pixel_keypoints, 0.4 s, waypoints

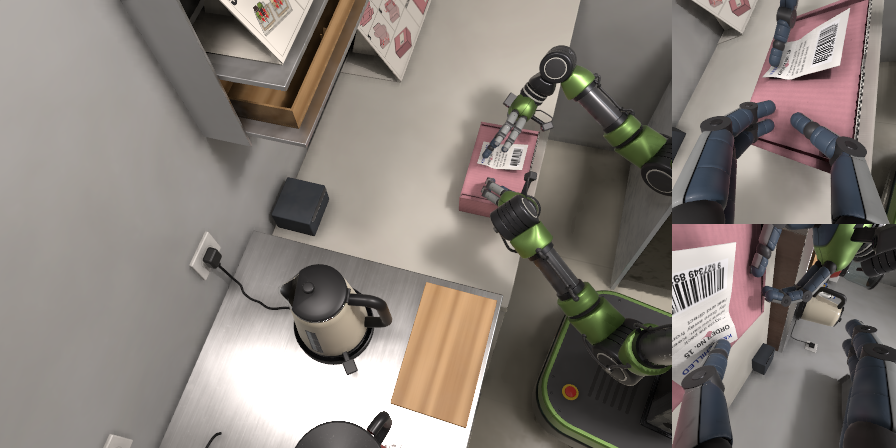R 382 -182 1422, -58 82 0, -2 -2 -100, 126, tips 0 -71 147, 12 74 147, -12 74 147. L 394 -87 1438, -17 -41 90, 92 25 29, 16, tips 0 16 144, 12 -18 147, -12 -18 146. Base. Camera 1386, -16 -44 -88

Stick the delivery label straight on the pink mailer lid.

R695331500659398500674384500t500467479i500500500m500500500 L680475504666452505650445504t500506502i500500500m500500500 B500500500
